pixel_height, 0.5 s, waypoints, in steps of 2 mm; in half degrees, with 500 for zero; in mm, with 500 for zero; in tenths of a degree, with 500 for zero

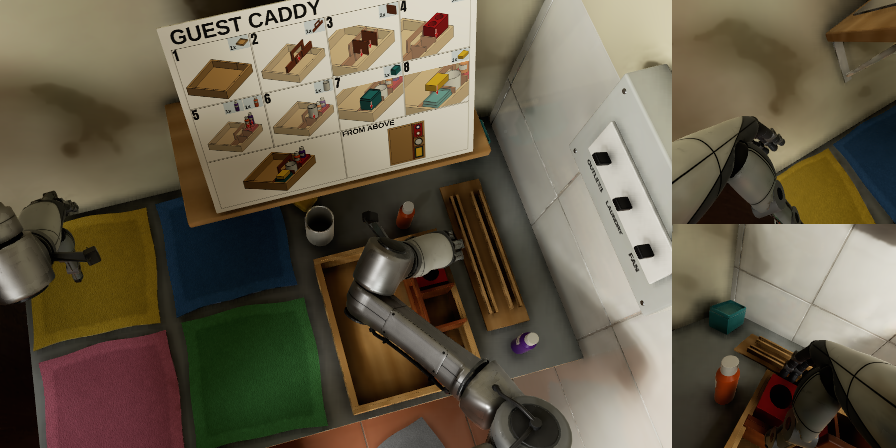R 179 1163 366, -2 98 21, 97 -3 25, 73, tips 11 5 134, 25 94 135, 7 95 135, -11 95 132. L -429 982 323, 0 100 0, 32 0 -95, 104, tips 9 10 133, 25 -112 135, 6 -113 135, -11 -113 131. Base. Camera 2083, 1 94 34, 100 -1 0

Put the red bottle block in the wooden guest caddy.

R424243473500500500481t501516500i499492500m500495500r500497500 L073239550500500500500 B500500500
